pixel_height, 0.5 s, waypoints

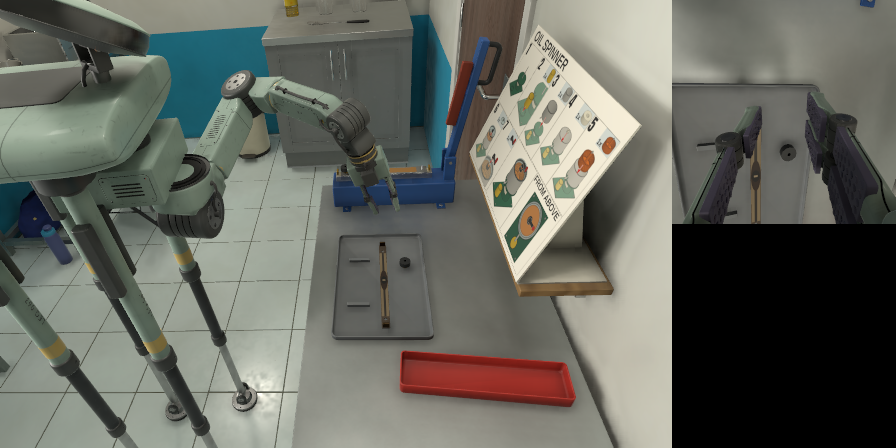R 64 657 867, 30 95 8, 95 -30 0, 39. Base. Camera 778, -5 63 77, 100 8 0

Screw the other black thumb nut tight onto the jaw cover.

R405245067485458532500 B500500500
